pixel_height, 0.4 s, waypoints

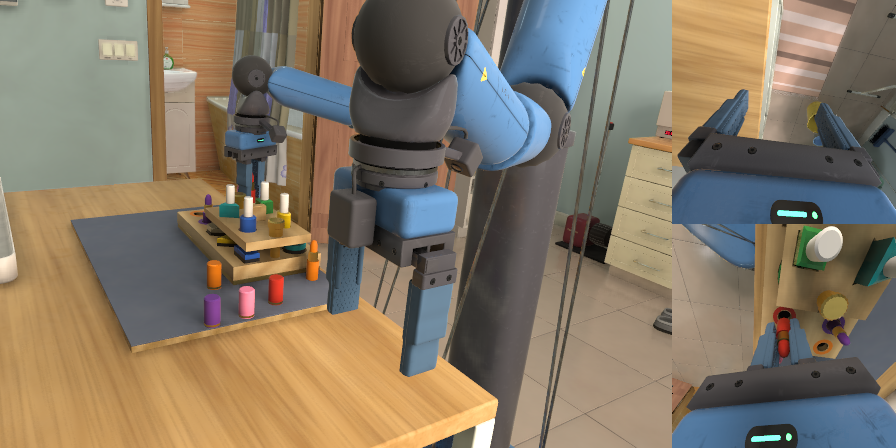R -149 313 1077, 0 100 1, -62 0 -78, 19. L 50 223 407, 0 100 0, 53 0 -85, 94. Base. Camera 409, 2 32 95, 100 -7 0

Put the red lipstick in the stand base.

R249198080500500500498 L376324185500500500500 B500500500
